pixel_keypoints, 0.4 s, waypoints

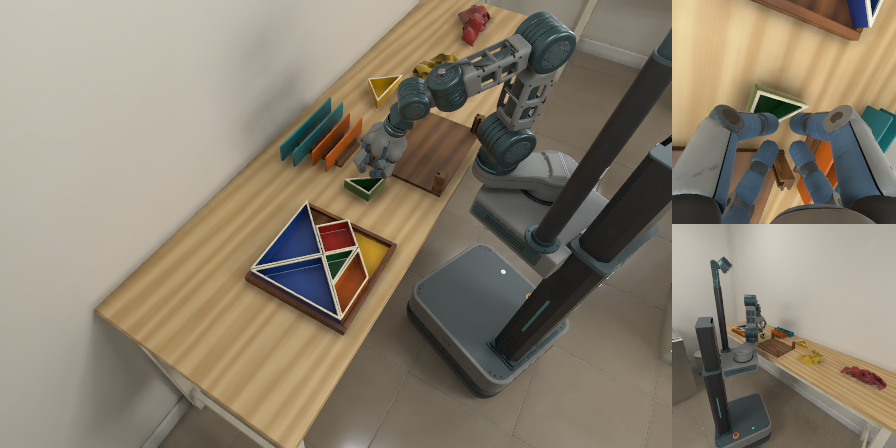R 91 -157 1172, -30 45 84, -46 -84 29, 23, tips 0 -21 158, 21 0 158, 0 21 157, -22 0 158. Base. Camera 963, 2 -60 -80

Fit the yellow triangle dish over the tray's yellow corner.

R550334552540384553527367544t500499499i501500499m500500500r500500500 B500500500
